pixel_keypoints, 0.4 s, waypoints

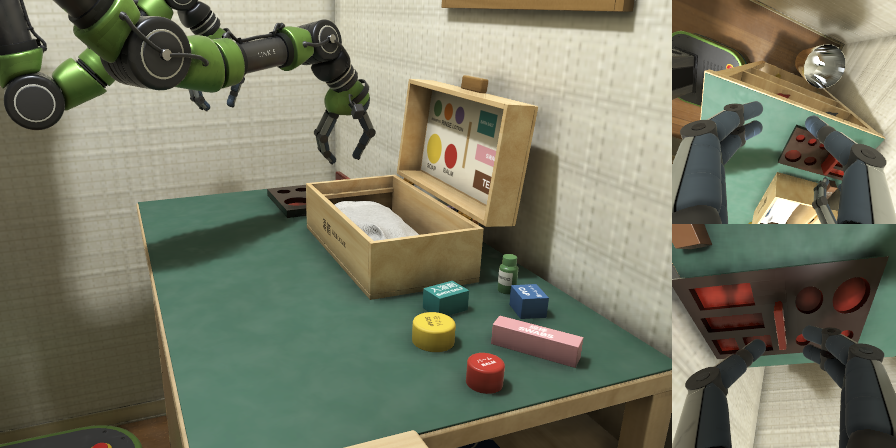R 16 -145 1262, -6 87 48, -94 12 -32, 40, tips 0 -29 145, 12 28 147, -12 28 147. L -256 -264 1331, 1 94 34, 81 -20 56, 45, tips 0 32 145, 12 -31 146, -12 -31 146. Base. Camera 397, 0 -94 -34

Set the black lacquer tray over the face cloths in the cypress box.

R510328515521409516492413514t500500500i500500500m500500500 L366230499383314497358318500t500500500i500500500m500500500 B500500500
